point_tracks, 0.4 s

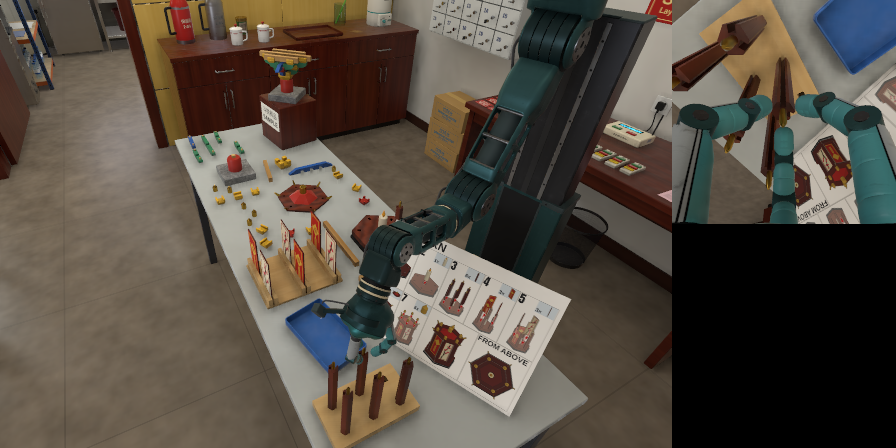R 57 257 821, -2 78 63, 53 -53 66, 25, tips 0 -21 152, 18 10 153, -19 11 152. Base. Camera 896, 2 -78 -62
0: (366.9, 311.2, 0.746)
1: (357.5, 357.1, 0.806)
2: (368.3, 340.8, 0.836)
3: (0.000, -0.021, 0.152)
4: (0.018, 0.010, 0.153)
5: (-0.019, 0.011, 0.152)
base: (0.000, 0.000, 0.000)

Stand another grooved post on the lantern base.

0: (366.0, 319.6, 0.762)
1: (359.6, 359.8, 0.830)
2: (364.5, 352.3, 0.844)
3: (0.000, -0.008, 0.149)
4: (0.001, 0.001, 0.146)
5: (-0.003, 0.002, 0.146)
